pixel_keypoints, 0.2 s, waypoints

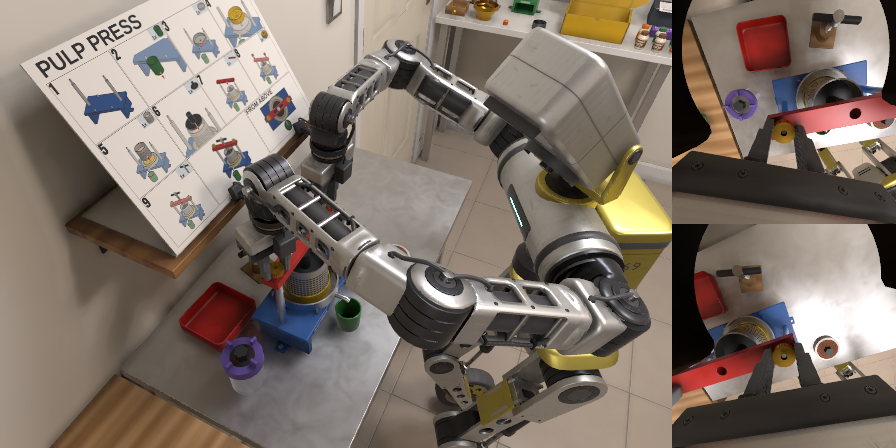R -20 -48 970, -5 68 73, 55 -59 59, 29. L -108 77 847, -5 68 73, 78 -43 45, 29. Base. Camera 894, -1 -71 -71

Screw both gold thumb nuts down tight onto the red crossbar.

R491394499485467510494461489 L436494500444561490433566509 B500500500
